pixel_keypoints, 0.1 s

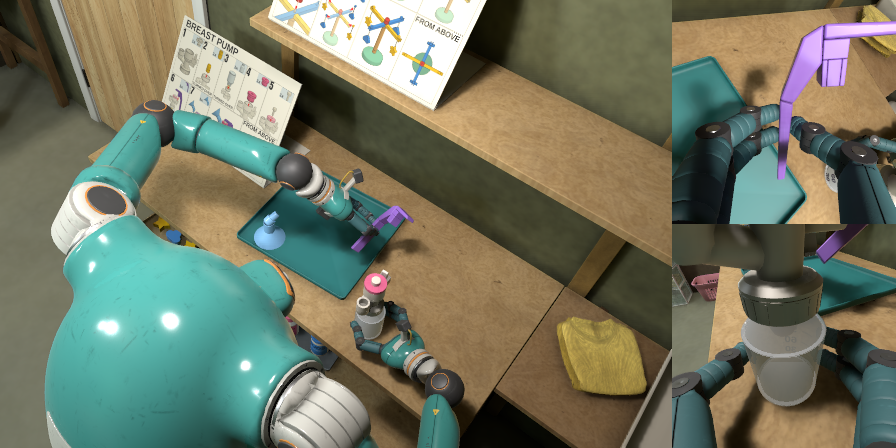R 72 200 1284, -55 -45 70, 83 -42 38, 55, tips 0 -36 145, 12 36 147, -12 37 146. L 77 8 1323, 68 47 57, 30 53 -80, 4, tips 0 12 145, 12 -10 147, -12 -10 146. Base. Camera 1176, 6 -61 -79

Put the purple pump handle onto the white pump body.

R568689500521648503544628498t500527492i500479495m500476494 L497484489542527477541518472t500478488i500518491m500516492 B500500500
